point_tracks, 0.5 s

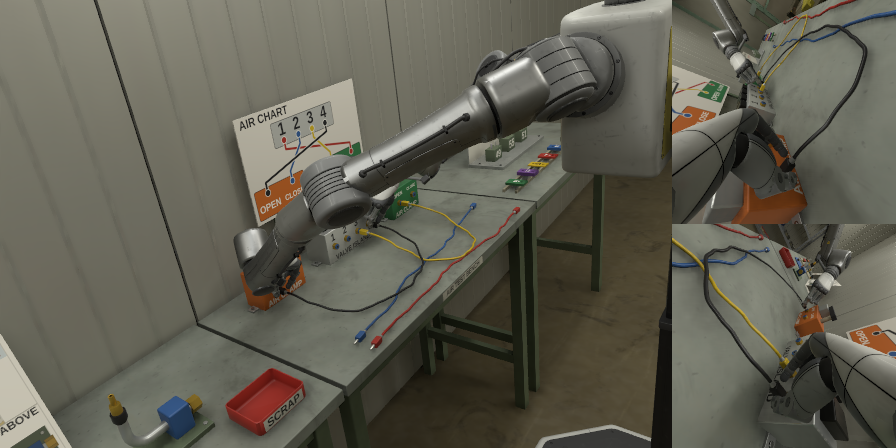R 120 -6 1657, -20 78 60, -63 36 -68, 13, tips 15 30 134, 16 72 136, 7 47 80, -11 44 71. L -136 166 1372, -16 74 65, -62 43 -65, 13, tips 15 -30 134, 16 -72 135, 7 -47 80, -11 -44 71. Base. Camera 720, -16 -91 -39
0: (383.4, 189.5, 1.585)
1: (376.9, 219.1, 1.669)
2: (370.6, 223.0, 1.646)
3: (0.015, 0.030, 0.134)
4: (0.016, 0.072, 0.136)
5: (0.007, 0.047, 0.080)
6: (-0.011, 0.044, 0.071)
10: (286.9, 254.9, 1.295)
11: (277.5, 291.1, 1.362)
12: (286.5, 284.4, 1.383)
13: (0.015, -0.030, 0.134)
14: (0.016, -0.072, 0.135)
15: (0.007, -0.047, 0.080)
16: (-0.011, -0.044, 0.071)
base: (0.000, 0.000, 0.000)

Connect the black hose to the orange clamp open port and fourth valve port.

3: (0.015, 0.029, 0.133)
5: (0.007, 0.047, 0.079)
6: (-0.011, 0.044, 0.070)
10: (286.9, 254.9, 1.295)
11: (278.8, 290.2, 1.365)
12: (285.3, 285.3, 1.380)
13: (0.016, -0.036, 0.134)
14: (0.017, -0.066, 0.135)
